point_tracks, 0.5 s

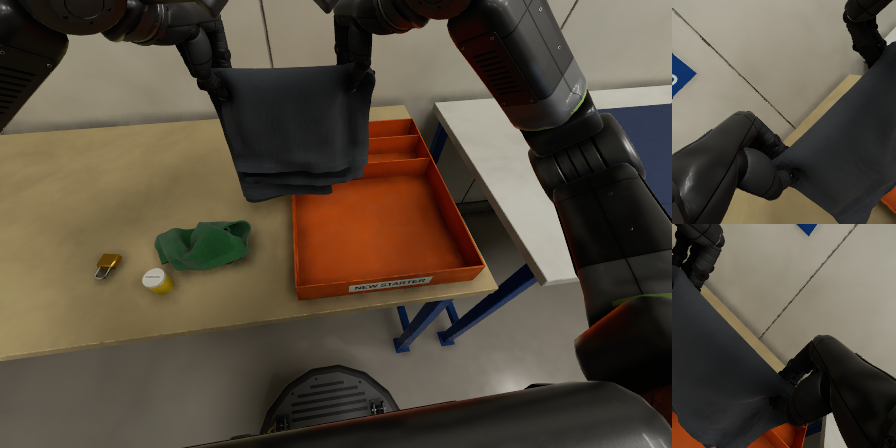R 17 -235 429, -12 38 92, -40 -87 31, 4, tips 15 28 124, 21 47 124, 5 47 126, -13 48 122, -28 86 110. L -169 -215 413, 4 36 93, -15 92 -35, 4, tips 16 -29 124, 21 -49 125, 2 -48 126, -13 -48 122, -27 -49 109. Base. Head -8 52. Camera 586, 0 -59 -81
0: (361.7, -17.7, 0.319)
1: (349.2, 78.4, 0.425)
2: (343.0, 67.8, 0.433)
3: (0.015, 0.028, 0.124)
4: (0.021, 0.047, 0.124)
5: (0.005, 0.047, 0.126)
6: (-0.013, 0.048, 0.122)
7: (-0.028, 0.086, 0.110)
10: (177.8, -11.7, 0.301)
11: (220.8, 86.6, 0.409)
12: (225.5, 74.9, 0.417)
13: (0.016, -0.029, 0.124)
14: (0.021, -0.049, 0.125)
15: (0.002, -0.048, 0.126)
16: (-0.013, -0.048, 0.122)
17: (-0.027, -0.049, 0.109)
base: (0.000, 0.000, 0.000)
head: (-0.140, 0.909)

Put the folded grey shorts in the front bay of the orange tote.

0: (362.0, -18.0, 0.319)
1: (348.9, 77.4, 0.426)
2: (343.7, 68.5, 0.432)
3: (0.019, 0.061, 0.110)
4: (0.018, 0.029, 0.116)
5: (0.005, 0.037, 0.120)
6: (-0.013, 0.047, 0.122)
10: (177.7, -12.0, 0.301)
11: (221.3, 85.4, 0.409)
12: (225.2, 75.6, 0.416)
13: (0.019, -0.067, 0.108)
14: (0.018, -0.028, 0.115)
15: (0.005, -0.038, 0.120)
16: (-0.013, -0.047, 0.122)
base: (-0.008, -0.105, 0.000)
